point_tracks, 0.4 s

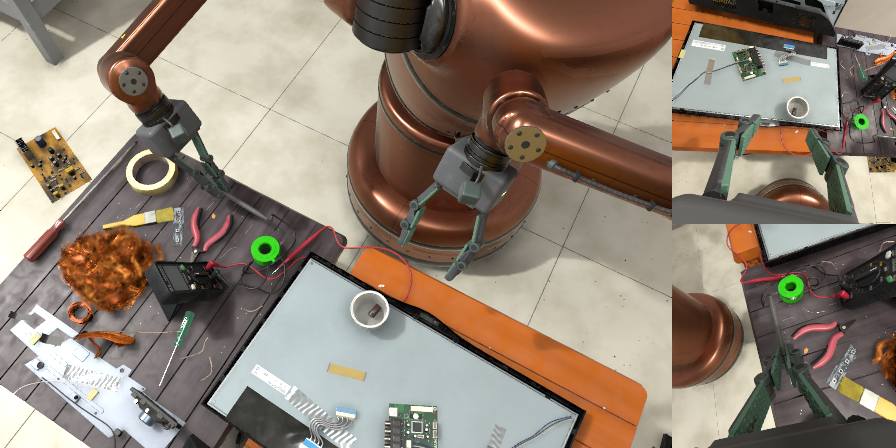R -234 -75 1136, 44 65 63, -56 74 -37, 9. L 149 43 909, -31 74 60, -76 -57 31, 80. Camera 1020, -2 -46 -89
0: (179.0, 140.1, 1.061)
1: (220.9, 179.7, 1.141)
2: (211.3, 190.4, 1.130)
10: (463.9, 191.3, 0.837)
11: (404.5, 231.7, 0.924)
12: (456.0, 269.1, 0.893)

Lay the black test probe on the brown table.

0: (183.4, 149.0, 1.095)
1: (226.1, 184.3, 1.178)
2: (212.3, 199.7, 1.162)
10: (463.7, 191.4, 0.837)
11: (404.4, 231.8, 0.924)
12: (455.9, 269.2, 0.893)
